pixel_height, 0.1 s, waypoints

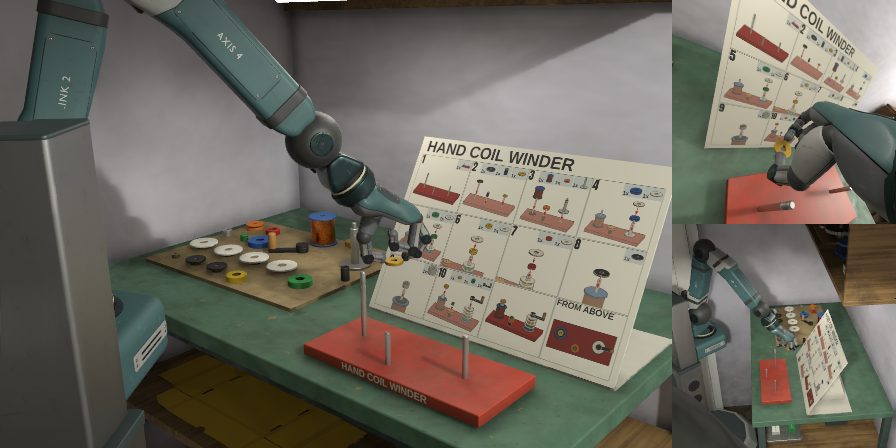R 71 381 1050, -1 99 14, 99 -1 16, 12, tips 18 29 106, 17 67 107, 6 45 65. Base. Camera 495, -1 29 96, 100 4 0

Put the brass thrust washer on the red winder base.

R420280115503523500488t500502499i501498499m500500500
